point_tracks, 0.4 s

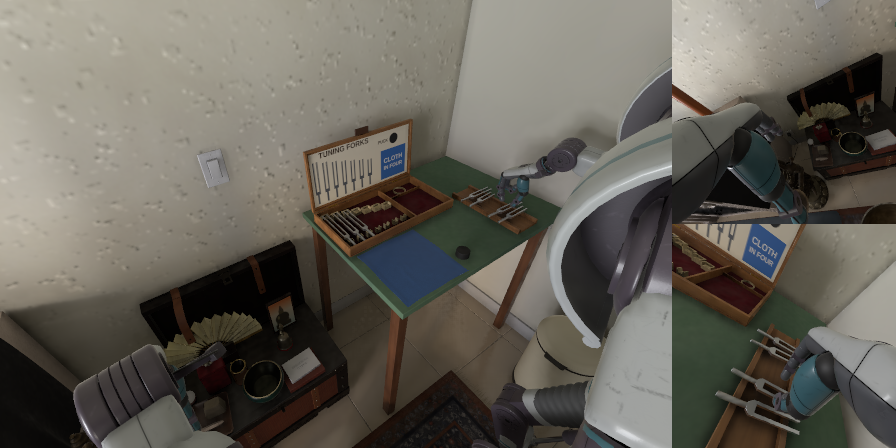R 637 -90 1179, 4 79 61, -46 -53 71, 12, tips 21 35 153, 23 81 155, 9 55 92. L -293 314 577, 5 79 61, 73 39 -56, 119, tips 21 13 152, 30 -130 154, 6 -130 154. Base. Camera 748, -5 -79 -61
0: (517.4, 169.8, 1.106)
1: (511.2, 200.8, 1.168)
2: (503.7, 196.7, 1.191)
3: (0.021, 0.035, 0.153)
4: (0.023, 0.081, 0.155)
5: (0.009, 0.055, 0.092)
10: (145.3, 362.2, 0.504)
11: (191.3, 425.2, 0.539)
12: (156.6, 371.9, 0.616)
13: (0.021, 0.013, 0.152)
14: (0.030, -0.130, 0.154)
15: (0.006, -0.130, 0.154)
base: (0.000, 0.000, 0.000)

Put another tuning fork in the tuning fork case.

0: (515.4, 173.3, 1.117)
1: (509.7, 203.9, 1.179)
2: (502.2, 199.7, 1.203)
